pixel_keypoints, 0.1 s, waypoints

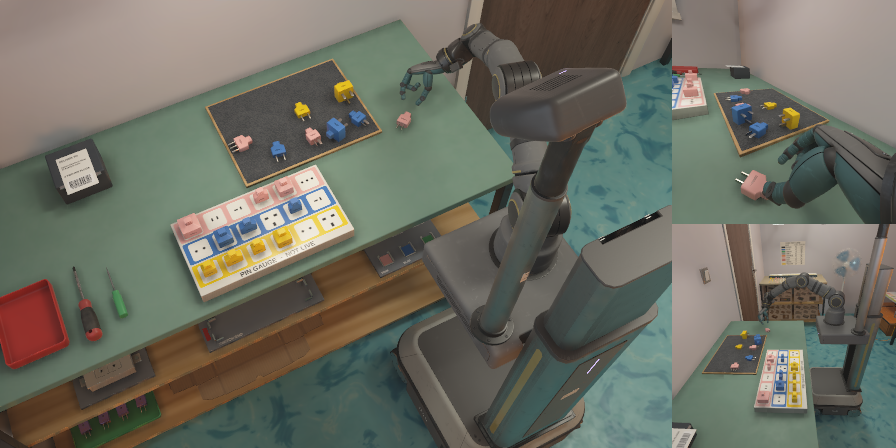R 192 -321 1776, -28 87 40, -87 -41 28, 16, tips 13 19 104, 13 59 105, 5 37 62. Base. Camera 1415, -3 -52 -85

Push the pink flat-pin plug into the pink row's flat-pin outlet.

R586265517575335517565329516t500499500i501499500m501499499 B500501500
